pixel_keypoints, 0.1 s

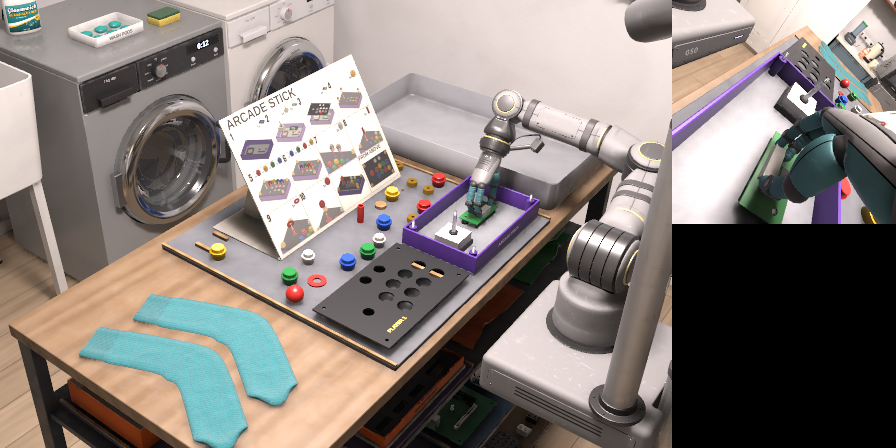R 313 -35 1818, 6 85 52, -67 42 -61, 31, tips 13 17 104, 18 64 105, 4 58 105. Base. Camera 1023, 1 -83 -55

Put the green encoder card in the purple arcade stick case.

R647399501650469498641480503t503520495i498481496m500500500 B500500500
